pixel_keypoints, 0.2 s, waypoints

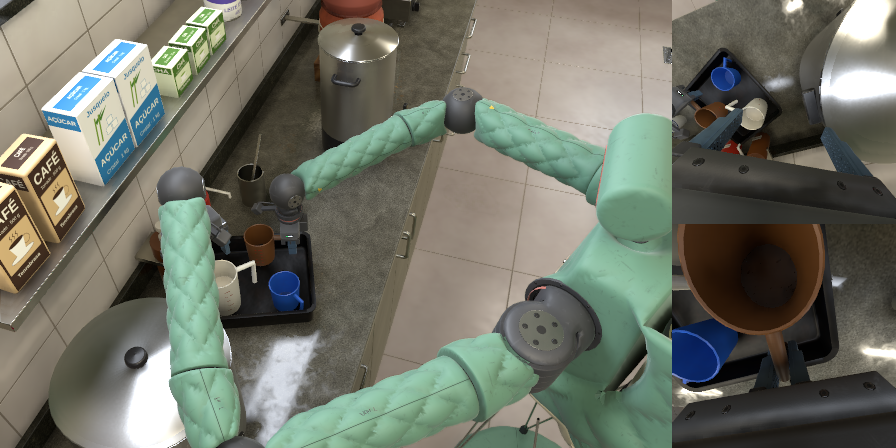R -117 61 1666, 1 68 74, -3 -74 68, 13. L -278 80 1275, 1 68 74, -74 50 -45, 110. Camera 2257, 0 -67 -74

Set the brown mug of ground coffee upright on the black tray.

R454503518456550520456542515 L356497500339581500392532500
